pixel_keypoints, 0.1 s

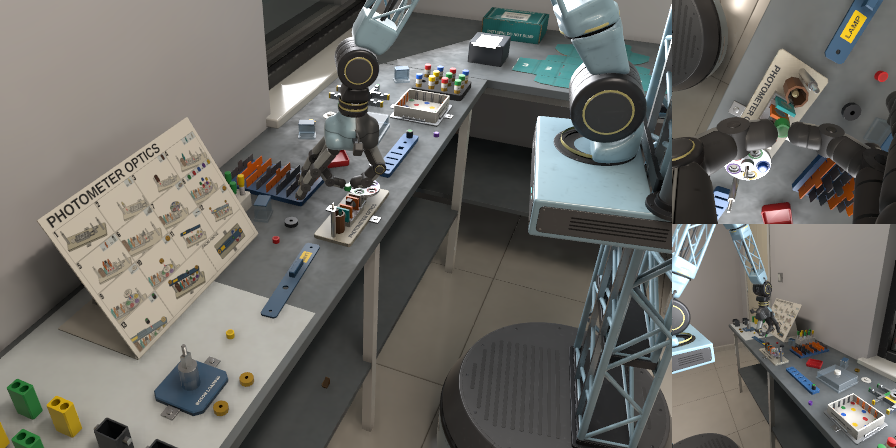R 24 -83 1449, -5 82 56, -100 0 -9, 8, tips 0 -18 158, 30 102 174, 0 14 160, -30 94 176. Base. Camera 888, -1 -82 -58

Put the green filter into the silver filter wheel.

R520353530521425529512425530t500505498i500498501m500492496r500501500 B500500500
